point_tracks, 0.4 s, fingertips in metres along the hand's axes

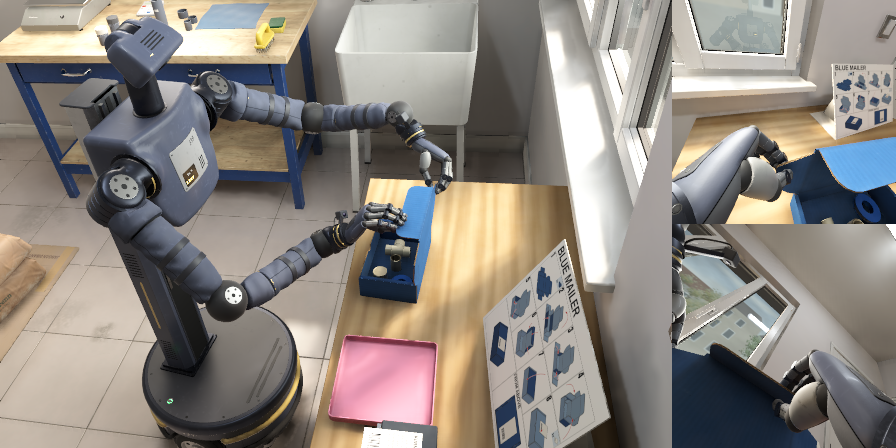R 157 -5 1492, 97 16 -18, -1 -74 -67, 17, tips 15 34 123, 17 65 125, 4 66 125, -12 65 122, -28 65 109. L 256 -92 1623, -7 100 0, -97 -7 21, 0, tips 15 -43 122, 18 -55 124, 4 -55 125, -13 -54 121, -27 -54 109. Base. Camera 1961, -9 -75 -65
0: (351.6, 213.1, 1.514)
1: (399.6, 226.6, 1.504)
2: (400.6, 215.2, 1.479)
3 thumb: (0.015, 0.034, 0.123)
4 index: (0.017, 0.065, 0.125)
5 middle: (0.004, 0.066, 0.125)
6 ring: (-0.012, 0.065, 0.122)
7 little: (-0.028, 0.065, 0.109)
10: (436.0, 142.1, 1.622)
11: (429.0, 187.6, 1.625)
12: (436.7, 188.0, 1.621)
13 thumb: (0.015, -0.043, 0.122)
14 index: (0.018, -0.055, 0.124)
15 middle: (0.004, -0.055, 0.125)
16 ring: (-0.013, -0.054, 0.121)
17 little: (-0.027, -0.054, 0.109)
base: (0.000, 0.000, 0.000)

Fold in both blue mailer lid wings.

0: (339.4, 212.4, 1.486)
1: (386.7, 230.2, 1.495)
2: (390.1, 216.8, 1.461)
3 thumb: (0.015, 0.027, 0.124)
4 index: (0.022, 0.069, 0.126)
5 middle: (0.004, 0.068, 0.125)
6 ring: (-0.012, 0.068, 0.121)
7 little: (-0.028, 0.069, 0.109)
10: (436.2, 142.4, 1.623)
11: (429.2, 187.8, 1.625)
12: (436.9, 188.3, 1.621)
13 thumb: (0.019, -0.069, 0.109)
14 index: (0.020, -0.038, 0.117)
15 middle: (0.005, -0.045, 0.120)
16 ring: (-0.012, -0.052, 0.120)
